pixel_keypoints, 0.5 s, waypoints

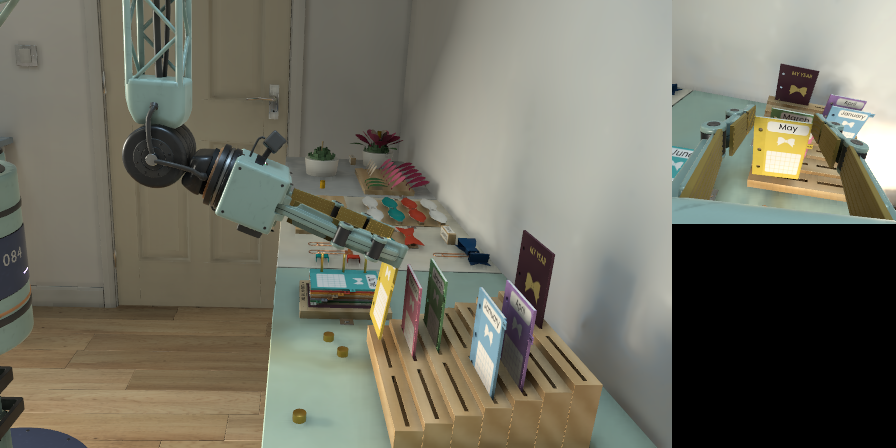R 69 26 850, 91 37 18, 9 26 -96, 90. Base. Camera 466, 6 -95 -30

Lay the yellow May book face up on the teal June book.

R509413593541499585555514606 B500500500
